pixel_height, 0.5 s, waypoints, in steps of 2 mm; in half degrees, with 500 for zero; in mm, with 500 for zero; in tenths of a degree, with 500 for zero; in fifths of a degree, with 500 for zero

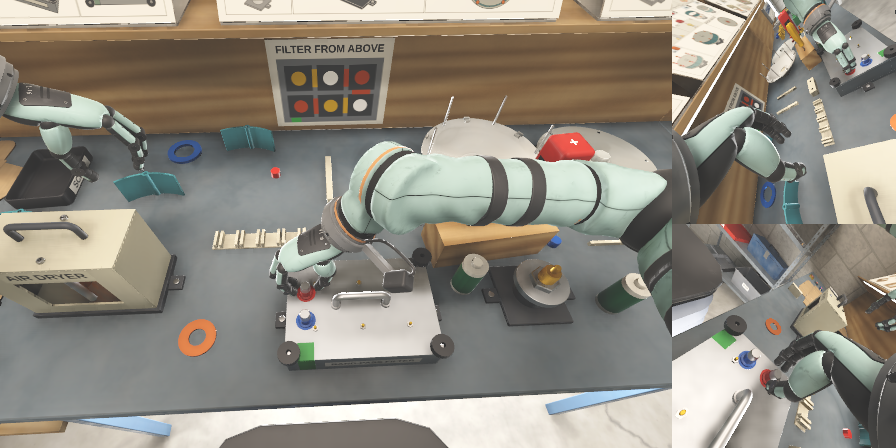R -38 416 200, -2 100 -2, -100 -2 -5, 22, tips 13 22 104, 20 56 105, 5 57 105. L -277 296 304, 0 100 0, -87 0 -49, 40, tips 13 -13 104, 20 -65 105, 5 -66 106. Base. Head -3 46. Camera 1347, 1 81 59, 100 -1 0

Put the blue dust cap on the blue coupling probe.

R304280472500500500501t500499501i500500500m500500500 L113166525500500500501t500500500i500500500m500500499 B500500500
